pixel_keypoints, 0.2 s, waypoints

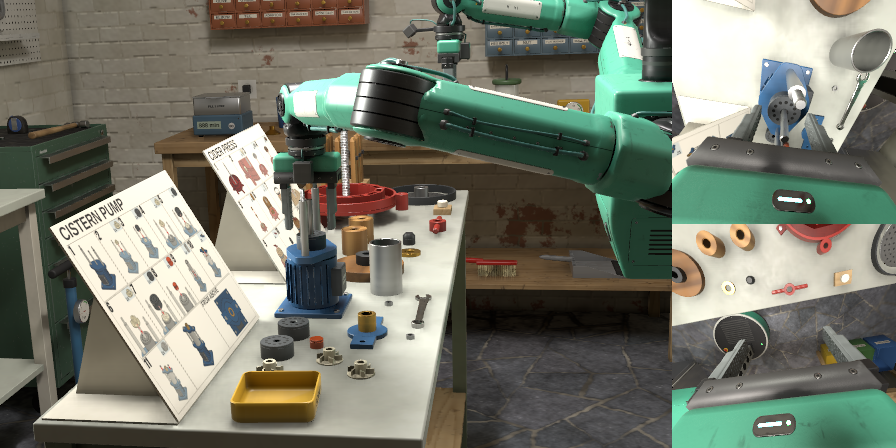R 257 -292 2099, 4 97 22, 18 -23 96, 110. L -45 -3 1635, 4 97 23, 98 0 -18, 65. Base. Camera 521, -4 -97 -23

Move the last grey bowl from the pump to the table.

R612225500 L471416504498517504451516504 B500500500
